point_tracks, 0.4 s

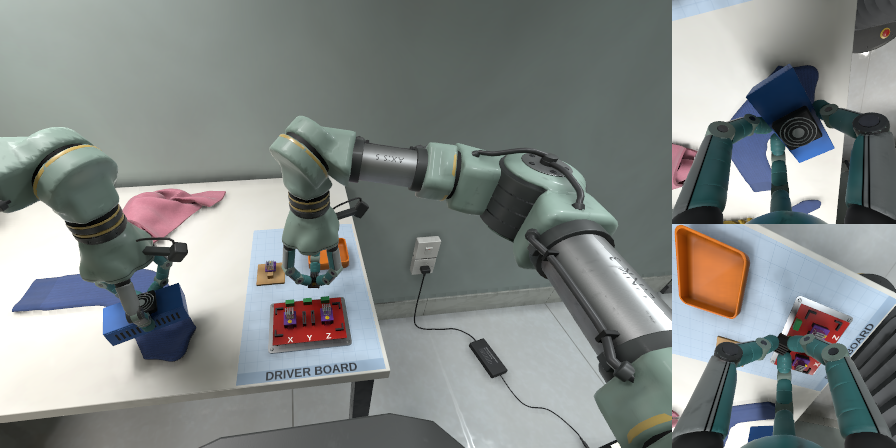R -38 90 583, 0 77 64, -4 64 -77, 13, tips 0 -15 146, 11 7 146, -12 8 147. L -300 122 522, 0 77 64, 44 57 -69, 39, tips 0 43 146, 11 -16 141, -12 -16 141. Base. Camera 513, 0 -77 -64
0: (309.9, 221.3, 0.506)
1: (314.1, 266.9, 0.595)
2: (312.4, 281.0, 0.570)
3: (0.000, -0.015, 0.146)
4: (0.011, 0.007, 0.146)
5: (-0.012, 0.008, 0.147)
10: (111.9, 245.3, 0.445)
11: (145.8, 314.6, 0.501)
12: (144.2, 287.2, 0.542)
13: (0.000, 0.043, 0.146)
14: (0.011, -0.016, 0.141)
15: (-0.012, -0.016, 0.141)
base: (0.000, 0.000, 0.000)

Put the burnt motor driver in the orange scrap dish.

0: (323.9, 187.0, 0.588)
1: (327.1, 233.9, 0.672)
2: (323.0, 240.0, 0.658)
3: (0.000, -0.005, 0.143)
4: (0.000, 0.000, 0.140)
5: (0.000, -0.002, 0.140)
10: (111.9, 245.2, 0.445)
11: (145.6, 310.8, 0.507)
12: (144.4, 290.5, 0.537)
13: (0.000, 0.004, 0.131)
14: (0.009, 0.010, 0.133)
15: (-0.011, 0.010, 0.133)
